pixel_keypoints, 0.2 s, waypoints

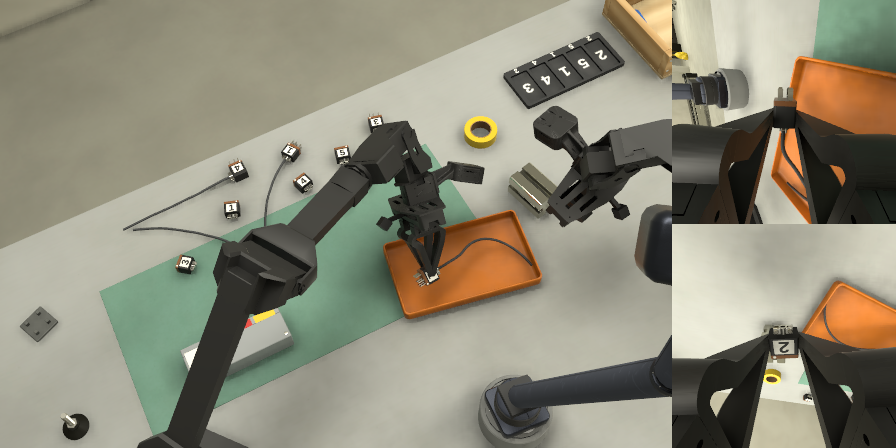R 350 -30 1257, -2 29 96, -75 62 -21, 24. L 141 64 1293, 27 93 24, -24 -18 95, 17. Camera 1227, -9 -50 -86

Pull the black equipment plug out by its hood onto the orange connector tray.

R764425500746457499729479501 L570464516584572511591578519
